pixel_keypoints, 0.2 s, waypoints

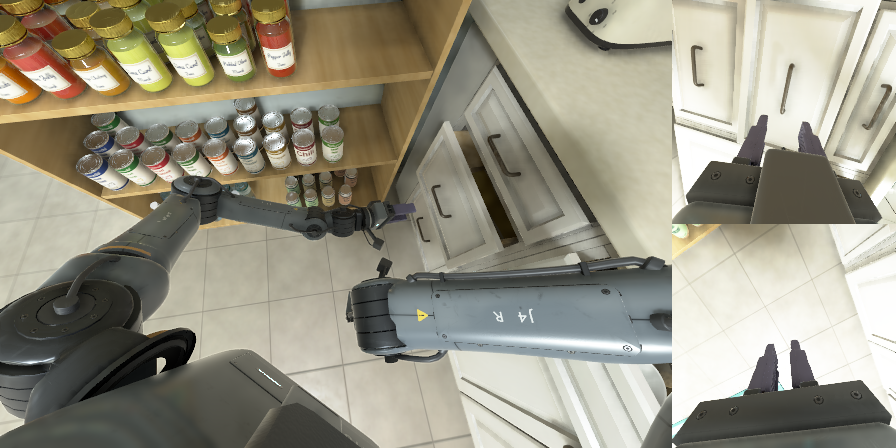R 75 198 558, 5 27 96, 98 15 -9, 20. L 215 -36 684, 95 -14 28, 21 -39 -90, 45. Base. Head 31 69. Camera 1208, 0 -36 -93

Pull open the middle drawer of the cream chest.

R534624500 L537487508 B500500500
